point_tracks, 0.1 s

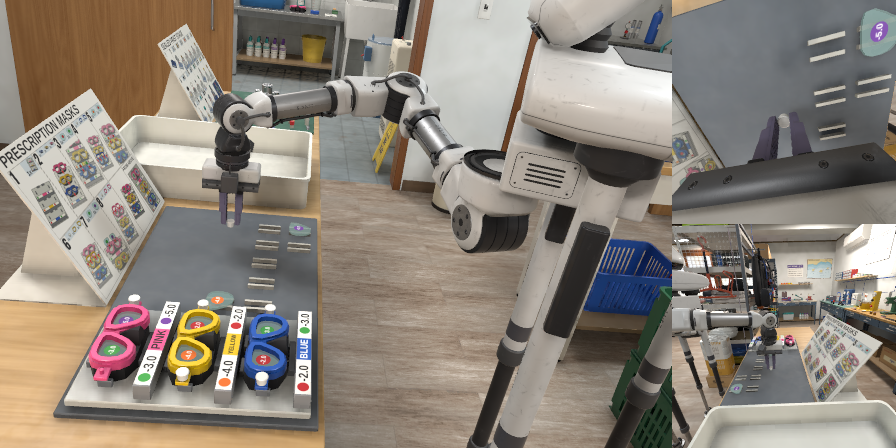R -219 -13 1153, -11 88 47, 99 8 8, 17. Base. Camera 619, 11 -88 -46
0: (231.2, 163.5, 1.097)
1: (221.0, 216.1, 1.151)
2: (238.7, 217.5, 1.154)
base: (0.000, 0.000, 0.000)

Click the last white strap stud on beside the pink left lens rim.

0: (218.0, 171.6, 1.037)
1: (209.8, 227.0, 1.091)
2: (224.4, 228.2, 1.094)
